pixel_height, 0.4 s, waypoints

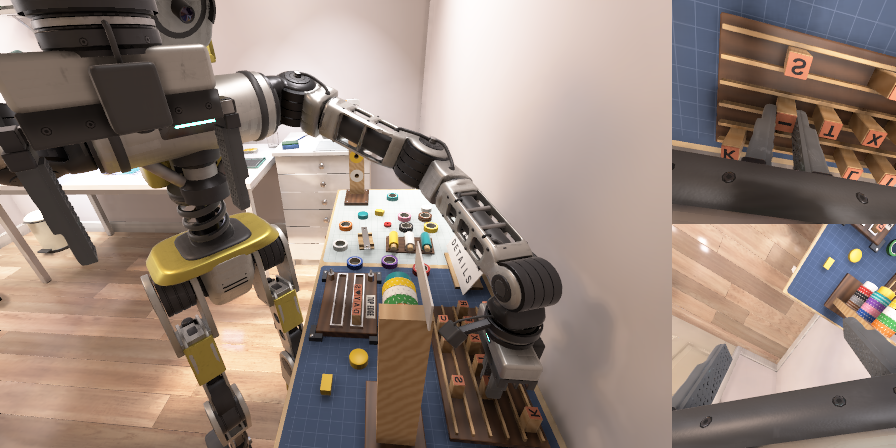R -144 116 222, 0 100 0, 78 0 63, 110. L 223 482 294, 0 100 0, 11 0 99, 17. Base. Camera 526, -3 51 86, 100 5 0

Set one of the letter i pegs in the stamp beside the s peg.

R170216410 L488355096500526500483 B500500500
